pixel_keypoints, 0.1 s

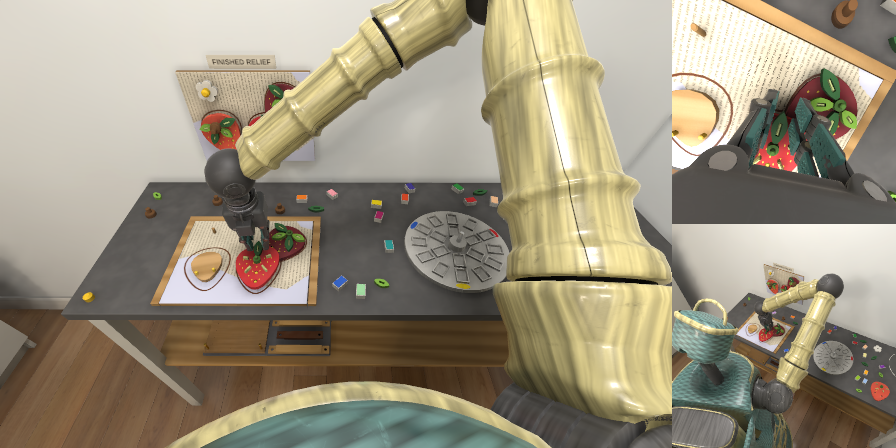R -189 33 742, -2 53 85, 100 -7 6, 25. Base. Head -22 46. Camera 612, 0 -69 -72

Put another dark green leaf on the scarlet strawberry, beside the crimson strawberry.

R409475497 B500500500 E500500
